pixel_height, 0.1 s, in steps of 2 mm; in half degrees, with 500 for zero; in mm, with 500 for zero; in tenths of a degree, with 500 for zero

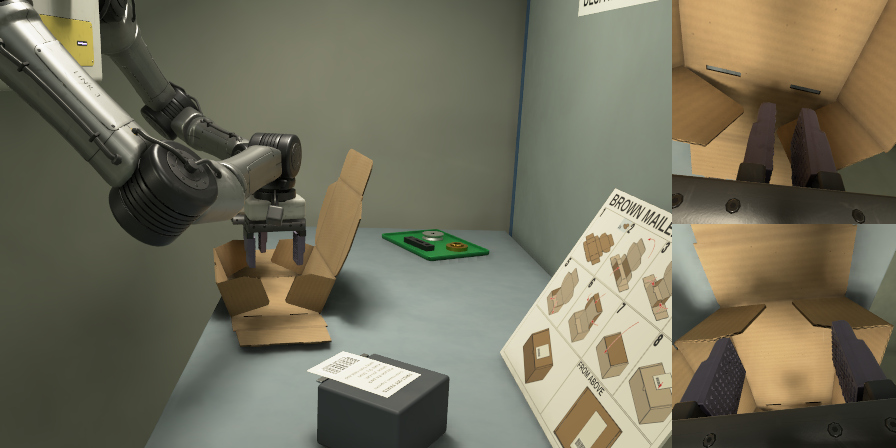R -97 321 1155, 0 100 1, -96 0 -27, 70. L -156 362 1390, 0 100 0, -97 0 -25, 16. Base. Camera 1253, 0 22 98, 100 -2 0

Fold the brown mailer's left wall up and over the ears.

R274256466500502500500 L254247443500500500496 B500500500
